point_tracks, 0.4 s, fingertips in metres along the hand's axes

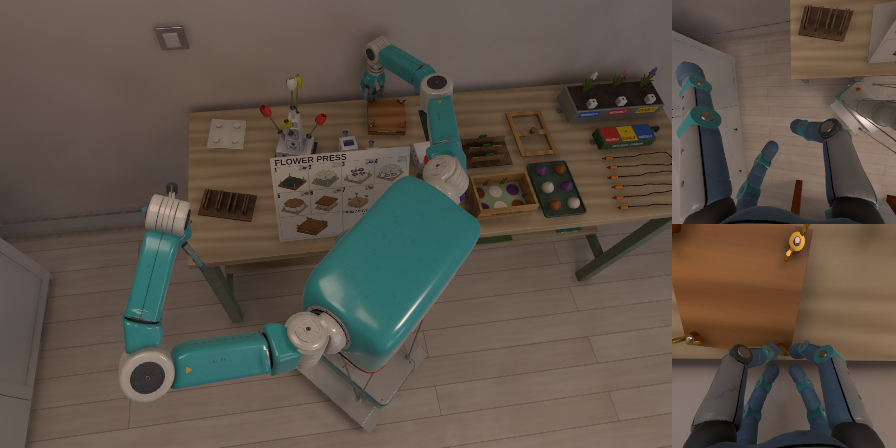R 131 -477 1714, -4 45 89, -80 -55 24, 20, tips 0 -17 123, 17 0 123, 0 17 123, -17 0 123. L -376 33 1062, -29 23 93, 64 -67 37, 24, tips 0 19 123, 94 0 110, 0 -18 123, -96 0 108. Base. Camera 1390, 4 -45 -89
0: (374.0, 70.1, 1.608)
1: (374.8, 96.9, 1.710)
2: (365.9, 91.8, 1.719)
3 thumb: (0.000, -0.017, 0.123)
4 index: (0.017, 0.000, 0.123)
5 middle: (0.000, 0.017, 0.123)
6 ring: (-0.017, 0.000, 0.123)
10: (169.4, 225.7, 0.951)
11: (178.8, 231.0, 1.070)
12: (164.1, 243.9, 1.054)
13 thumb: (0.000, 0.019, 0.123)
14 index: (0.094, 0.000, 0.110)
15 middle: (0.000, -0.018, 0.123)
16 ring: (-0.096, 0.000, 0.108)
base: (0.000, 0.000, 0.000)

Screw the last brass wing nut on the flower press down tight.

0: (374.3, 70.2, 1.609)
1: (375.3, 97.0, 1.711)
2: (366.2, 91.9, 1.721)
3 thumb: (0.000, -0.016, 0.123)
6 ring: (-0.018, 0.000, 0.123)
10: (169.5, 225.8, 0.951)
11: (178.9, 231.0, 1.070)
12: (164.2, 244.0, 1.054)
13 thumb: (0.000, 0.018, 0.123)
14 index: (0.097, 0.000, 0.108)
15 middle: (0.000, -0.019, 0.123)
16 ring: (-0.097, 0.000, 0.109)
base: (0.000, 0.000, -0.001)
